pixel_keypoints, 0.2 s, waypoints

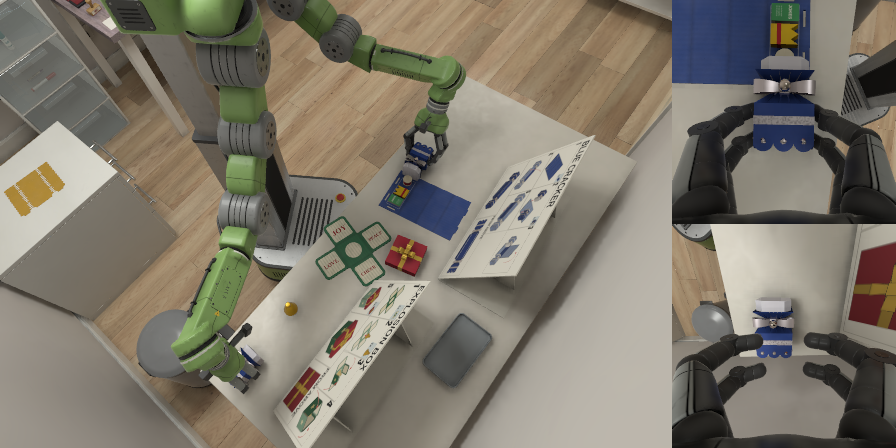R -234 337 1062, 9 44 90, 76 55 -34, 40, tips 18 -28 130, 18 28 130, -18 28 130, -18 -28 130. L 258 -210 1355, -15 74 66, -84 -44 31, 52, tips 18 34 146, 18 -35 146, -18 -34 146, -18 34 146. Base. Camera 1183, -9 -44 -90

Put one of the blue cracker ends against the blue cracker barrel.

R385698500392699500409723500i500500500m500501500r500500500 L595344503575391501593402505t500492498i500512498m500513498r500488498 B500500501
